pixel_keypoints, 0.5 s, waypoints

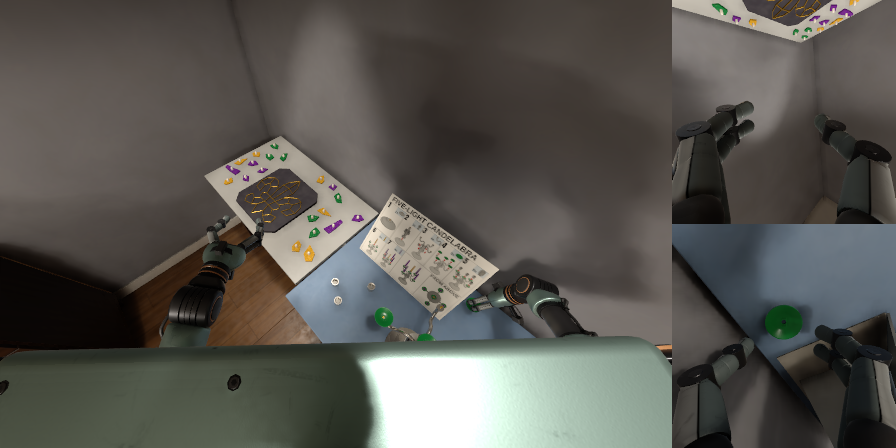R 543 287 832, -5 44 90, -95 26 -18, 67, tips 0 -43 146, 12 42 147, -12 42 147. L -252 -2 602, 6 -68 73, -98 -18 -9, 68, tips 0 43 146, 12 -41 147, -12 -42 147. Base. Camera 1683, 0 -54 -84

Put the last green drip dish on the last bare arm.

R659612554648612548627624546t500499500i500500500m500500500 L387550501388492500424502502t500500500i500500500m500500500 B500500500
